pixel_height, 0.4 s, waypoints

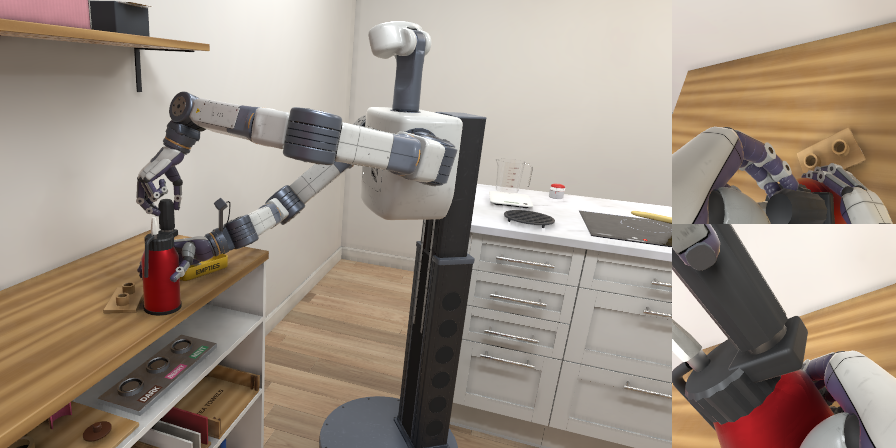R -375 458 1042, -30 39 -87, -94 -1 33, 70, tips 15 5 124, 21 89 125, 4 91 125, -13 92 122, -27 89 109. L -366 314 1083, 20 98 6, 93 -21 32, 28, tips 16 -26 124, 23 -68 125, 6 -68 125, -10 -40 59, -21 -40 53. Base. Camera 546, 2 29 96, 100 -6 0

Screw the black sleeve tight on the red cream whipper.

R158272088500500500485t501543492i499479499m500486498r501492500l500501500 L165206232501609500485t501485496i499507499m500505498r500499498l500499498 B500500500
